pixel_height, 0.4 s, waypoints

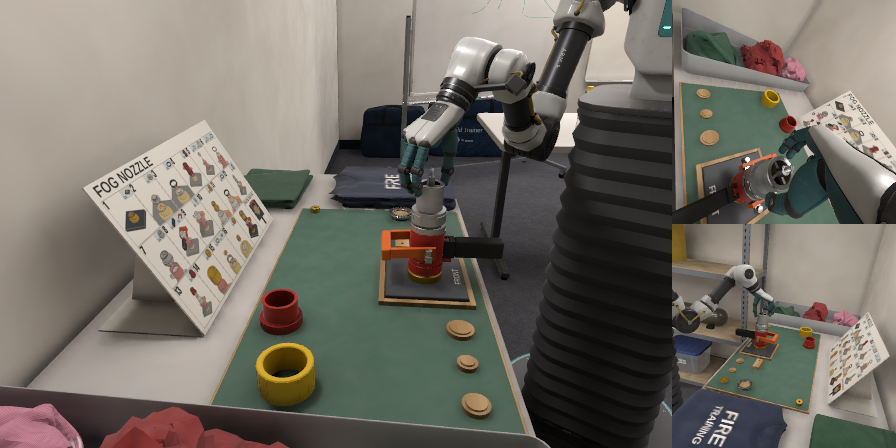R 161 273 760, 0 100 1, -82 0 -57, 57, tips 15 11 125, 24 83 126, 7 82 125, -10 41 63, -21 38 57. Base. Camera 490, -1 42 91, 100 2 0

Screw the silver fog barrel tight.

R429182218500403500499t500500500i500501500m500501500r500500503l500501502 B500499500
